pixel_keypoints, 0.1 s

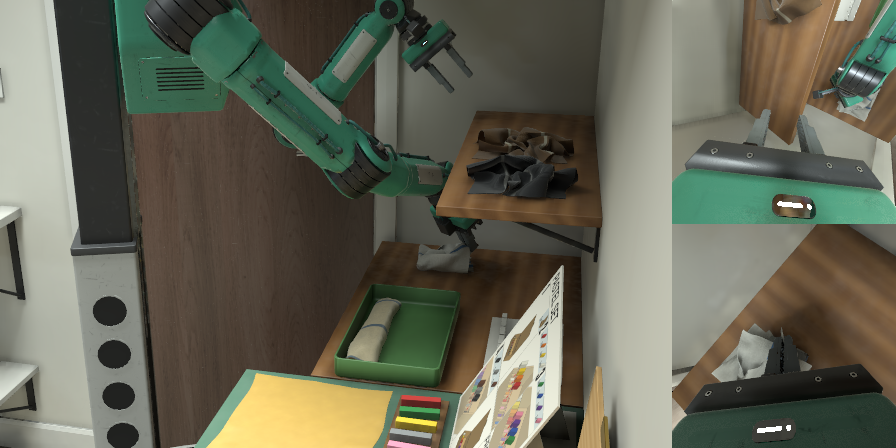R 307 47 2066, 42 69 59, 59 28 -76, 3. L 262 -309 1932, 67 74 11, -72 59 37, 40. Base. Camera 1629, -1 -94 -35

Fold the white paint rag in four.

R613470505626520507635525505 L584220500 B500500500
